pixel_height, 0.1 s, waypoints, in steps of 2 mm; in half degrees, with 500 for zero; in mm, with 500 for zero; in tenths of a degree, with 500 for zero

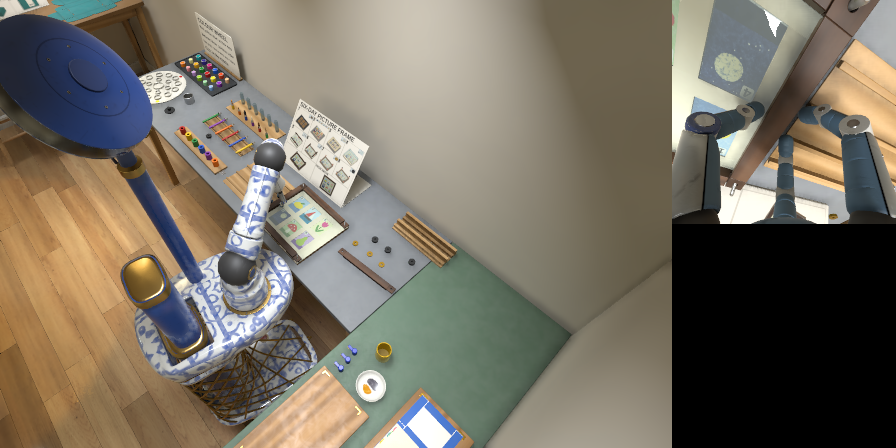R -252 1329 1098, 0 100 1, -65 -1 76, 39, tips 0 -32 146, 21 15 145, -20 15 145. Base. Camera 2186, 0 81 59, 100 0 0

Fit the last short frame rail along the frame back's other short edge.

R276198431500500500510t500499500i508502501m492502501 B501500500
